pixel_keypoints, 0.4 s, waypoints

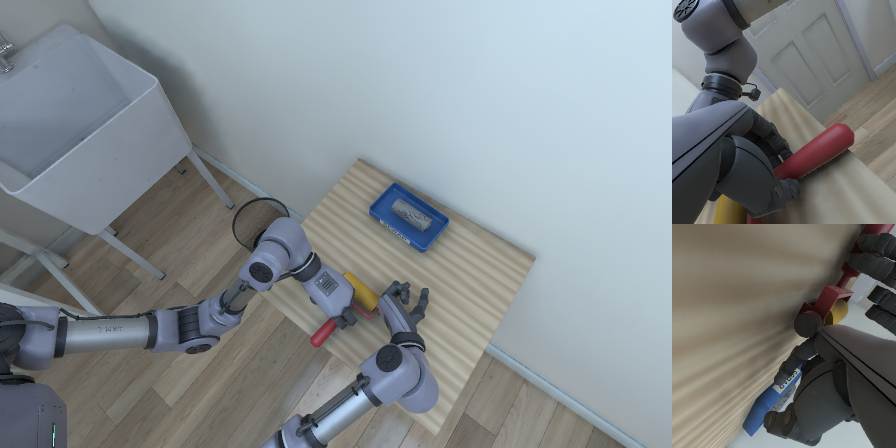R 171 142 773, 61 -57 54, -77 -28 57, 16, tips 15 24 125, 22 69 126, 5 43 74, -11 40 66, -27 38 59. L 3 202 779, 23 56 80, -69 -49 54, 16, tips 15 -33 123, 22 -65 125, 5 -64 125, -12 -43 56, -28 -40 50. Base. Camera 802, -7 -45 -89

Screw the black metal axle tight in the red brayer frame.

R545661492584604487566593493t500500500i501501500m500500500r500500500l500500500 L486607513496634506503643517t505462480i498521492m500520491r500500500l500500500 B500500500
